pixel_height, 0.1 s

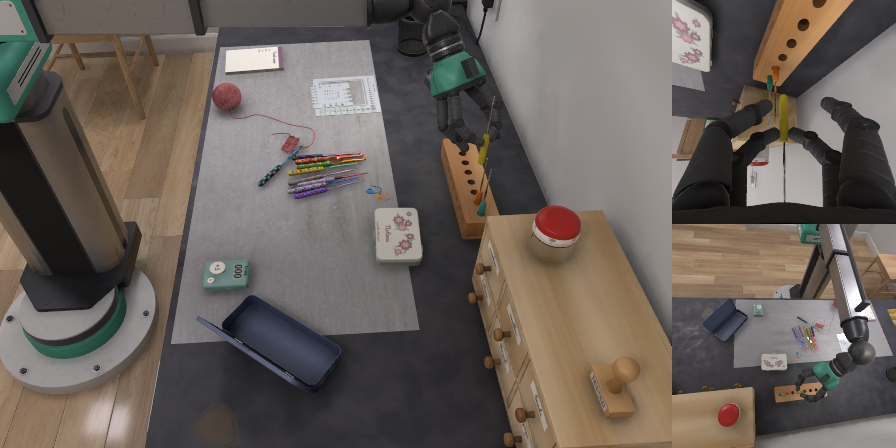R 233 641 791, 36 74 -57, 85 0 53, 54, tips 18 -20 148, 18 51 151, -18 12 144, -18 -12 144. Camera 801, -2 73 68, 100 3 0

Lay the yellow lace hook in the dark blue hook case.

R469134161503506494480t500505499i500484500m500495498r500504499
